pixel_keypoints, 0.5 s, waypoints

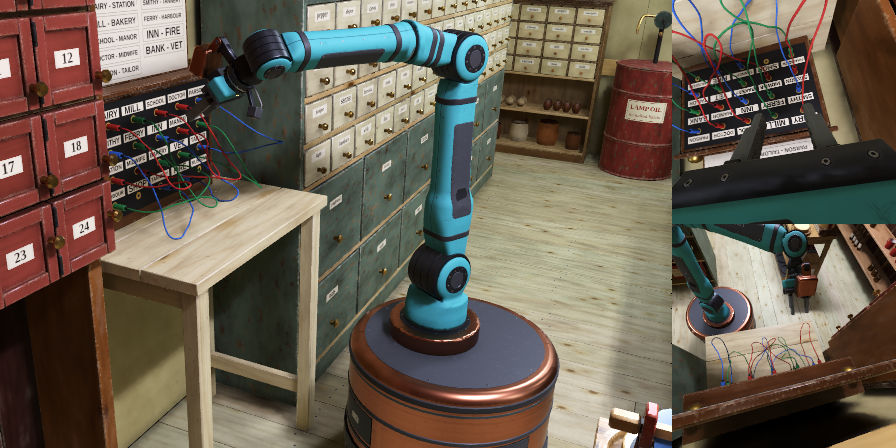R -305 -249 1587, -72 45 52, -41 32 -85, 48. Camera 678, 4 -93 -36

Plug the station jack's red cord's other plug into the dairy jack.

R430284491402325491386334491
